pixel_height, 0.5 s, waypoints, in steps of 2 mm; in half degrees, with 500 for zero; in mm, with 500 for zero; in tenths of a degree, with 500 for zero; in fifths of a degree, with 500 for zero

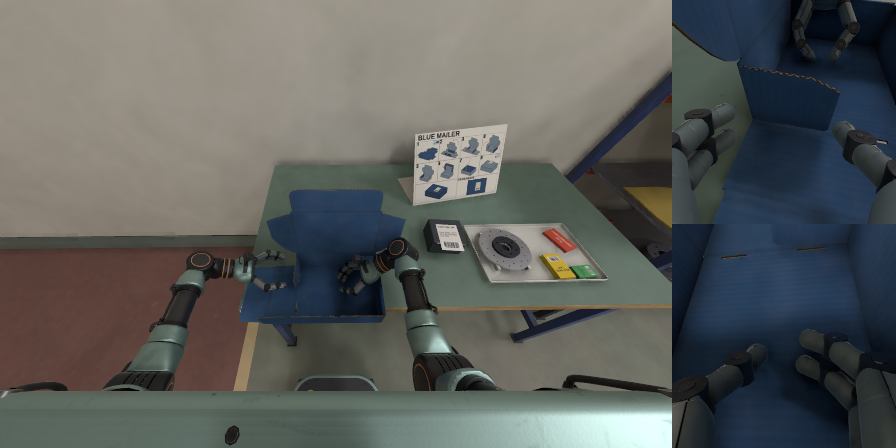R 24 719 318, -73 68 -10, -6 8 99, 24, tips 0 -22 145, 12 21 147, -12 17 145. L -183 683 343, 88 45 17, 19 1 -98, 80, tips 0 50 145, 12 -48 147, -12 -47 147. Base. Head 0 52. Camera 1545, 0 78 62, 100 0 0

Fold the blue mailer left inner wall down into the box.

R342284407497500499515t500499500i500500500m500530506 L270284434445453510500t500501500i500500500m500500500 B500500500 E499500
